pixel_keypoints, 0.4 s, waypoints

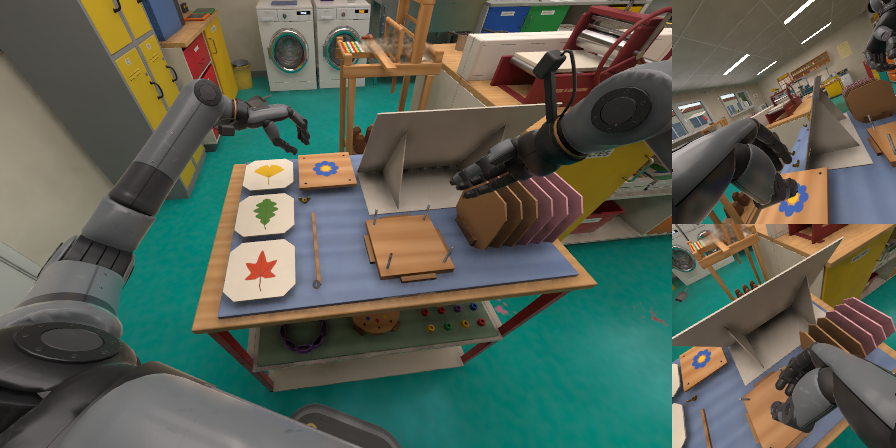R 227 -81 463, -72 38 58, 57 -13 81, 16, tips 17 30 123, 25 62 124, 6 63 124, -14 64 121. L -95 -202 642, 50 53 69, -72 69 -1, 20, tips 17 -28 124, 25 -65 124, 6 -65 124, -14 -66 121. Base. Head 17 48. Camera 518, 0 -67 -74

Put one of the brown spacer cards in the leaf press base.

R699420551617435525619443516t500500500i500502501m500499500r500499500 L373394491410446509420428502t501500500i500500500m500500500r500500500 B500500500
